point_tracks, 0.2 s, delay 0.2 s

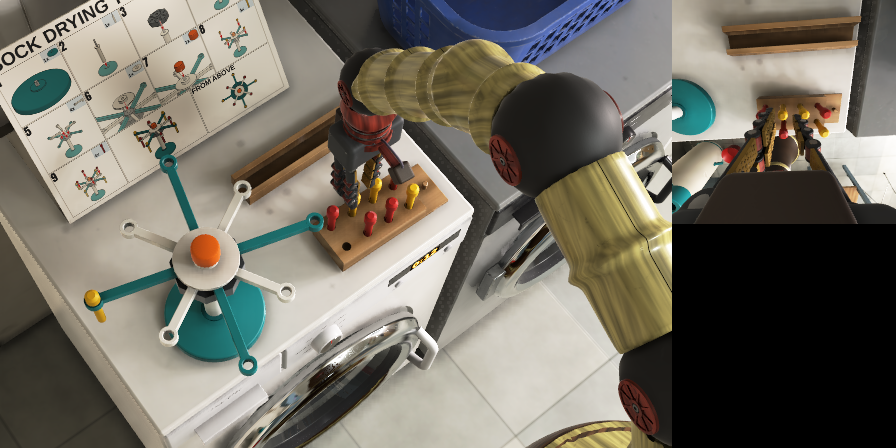R 32 -58 1523, -5 41 91, 80 -53 28, 28. Base. Camera 1496, 5 -41 -91
0: (362.8, 143.3, 1.414)
1: (343.4, 191.7, 1.516)
2: (369.9, 174.5, 1.530)
base: (0.000, 0.000, 0.000)

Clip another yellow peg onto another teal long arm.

0: (361.5, 144.0, 1.413)
1: (342.2, 192.4, 1.515)
2: (368.7, 175.1, 1.529)
